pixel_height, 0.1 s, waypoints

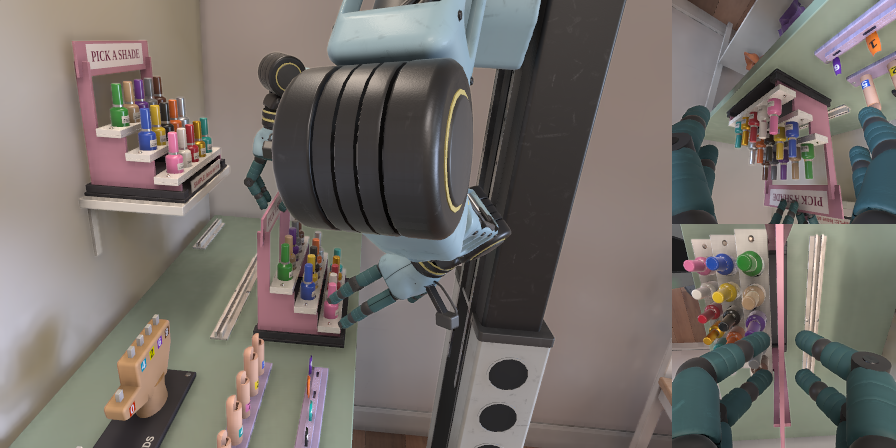R -96 283 806, -5 100 1, -100 -5 7, 19, tips 18 -18 131, 19 17 131, -19 17 131, -19 -18 131. L 81 358 605, -37 77 52, -81 0 -58, 112, tips 19 66 131, 19 -66 131, -19 -66 131, -19 66 131. Base. Camera 511, 2 37 93, 100 -6 0

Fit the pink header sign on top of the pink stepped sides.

R275188246500500501502t500500500i500501500m500501500r500499500 L376296153500499500500t500500500i500501500m500501500r500499500 B500500500
